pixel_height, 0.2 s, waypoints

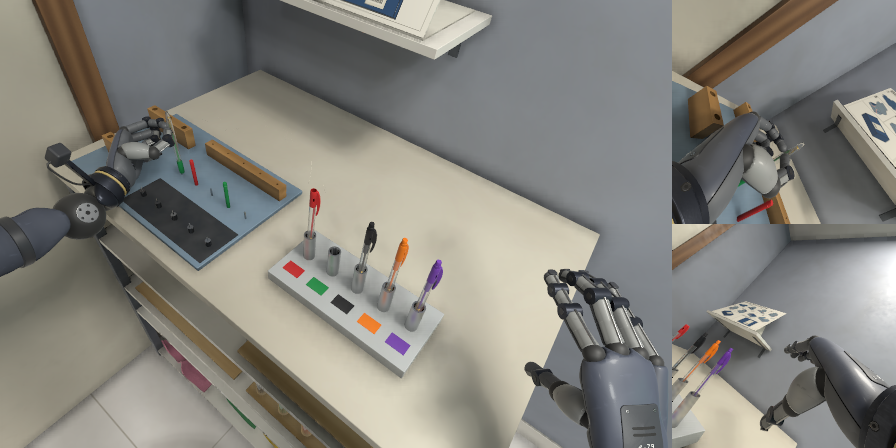R 257 372 216, -7 42 90, -3 -91 42, 96, tips 15 -12 123, 21 106 124, 4 106 125, -13 107 122, -28 104 102. L -267 439 636, 82 -15 55, 56 0 -83, 0, tips 18 -36 107, 19 -55 109, 6 -44 65, -10 -42 58, -22 -41 52. Base. Camera 553, 6 72 69, 100 -8 0

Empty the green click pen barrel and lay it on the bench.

R546327181t500500500i500500500m500500500r500500500l500500500 L170127114500500500501t500495498i501505497m500500500r500500500l501501500 B500500500
